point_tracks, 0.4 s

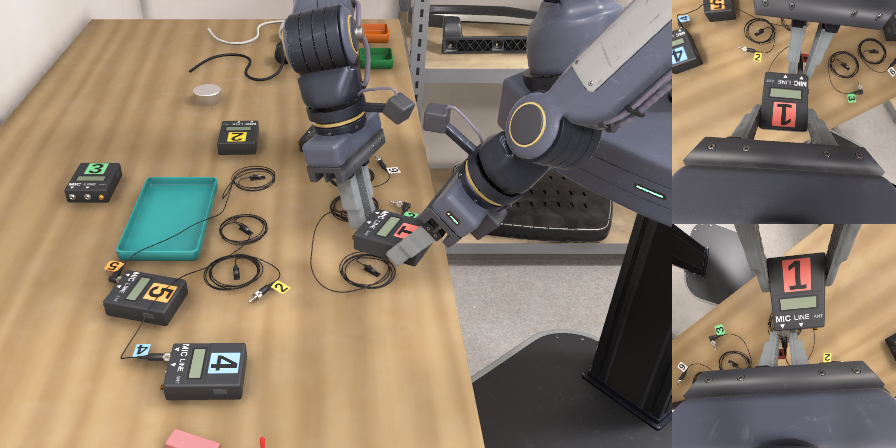R 32 -12 880, 22 86 46, -49 51 -71, 15. L 91 16 830, -53 47 70, 48 -51 71, 64. Camera 586, 0 -81 -58
0: (339.9, 125.2, 0.825)
1: (367.1, 206.5, 0.892)
2: (354.3, 220.2, 0.867)
10: (479.6, 184.6, 0.746)
11: (425.1, 218.3, 0.860)
12: (396.3, 255.4, 0.801)

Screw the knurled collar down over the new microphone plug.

0: (341.3, 124.8, 0.828)
1: (367.7, 206.6, 0.895)
2: (354.9, 220.0, 0.870)
10: (479.6, 184.5, 0.745)
11: (423.3, 220.1, 0.856)
12: (398.0, 252.9, 0.803)
